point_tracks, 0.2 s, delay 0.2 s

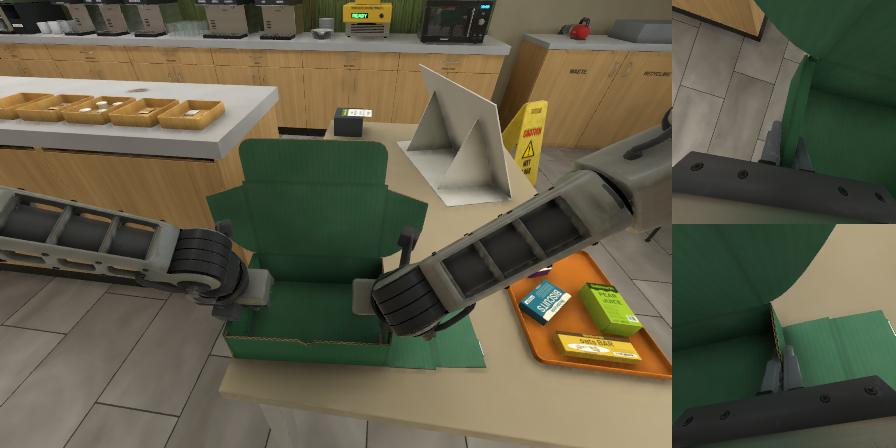R 82 127 507, 2 23 97, 100 3 -3, 2. L -154 143 517, 2 49 87, 100 3 -4, 10. Base. Head 0 40. Camera 1241, 0 -77 -64
0: (393.2, 296.6, 0.391)
1: (375.1, 294.9, 0.508)
2: (387.8, 295.3, 0.507)
10: (226.3, 281.9, 0.412)
11: (257.7, 303.0, 0.516)
12: (241.4, 302.3, 0.517)
base: (0.000, 0.000, 0.000)
head: (0.001, 0.697)

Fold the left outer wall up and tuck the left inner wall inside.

0: (394.2, 297.5, 0.392)
1: (370.4, 294.2, 0.510)
2: (393.2, 294.9, 0.509)
10: (225.4, 282.1, 0.412)
11: (254.5, 301.8, 0.517)
12: (243.5, 301.4, 0.518)
